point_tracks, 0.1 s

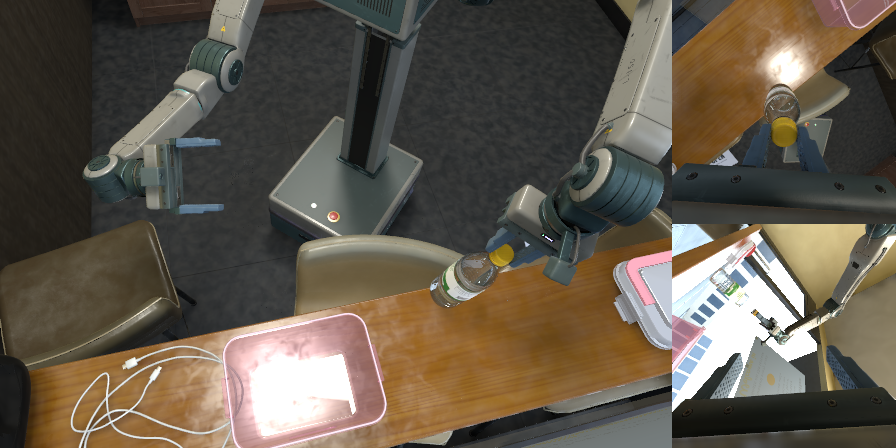R -211 -84 817, 97 -1 -24, -3 -100 -9, 100. L 249 40 696, -24 39 89, -84 -54 0, 30. Camera 1836, 7 -48 -87
0: (151.2, 176.4, 0.846)
1: (214.2, 209.1, 0.822)
2: (210.7, 139.2, 0.812)
10: (559.1, 218.1, 0.589)
11: (490.3, 241.2, 0.696)
12: (519.3, 259.7, 0.696)

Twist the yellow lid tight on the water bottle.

0: (151.0, 176.2, 0.846)
1: (214.0, 208.9, 0.822)
2: (210.5, 139.1, 0.812)
10: (587.5, 252.1, 0.571)
11: (532.7, 283.8, 0.678)
12: (546.0, 290.2, 0.675)
